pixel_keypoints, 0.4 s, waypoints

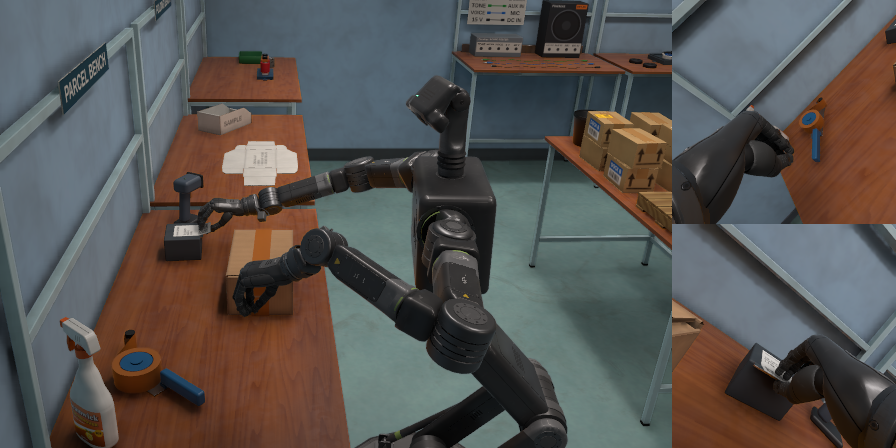R -412 12 2131, -67 70 22, -72 -57 -39, 6, tips 15 36 125, 21 56 126, 4 57 126, -12 59 121, -27 57 109. L -170 166 1377, -28 84 47, 93 35 -8, 0, tips 15 -41 124, 21 -51 126, 4 -50 125, -12 -51 122, -28 -54 109. Base. Camera 1012, 3 -90 -42

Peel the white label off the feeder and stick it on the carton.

R393465500371508499367503501t501507497i499492497m501495498r500491500l500494500 L430548500t501493497i500505498m501502498r500500500l500501500 B500500500
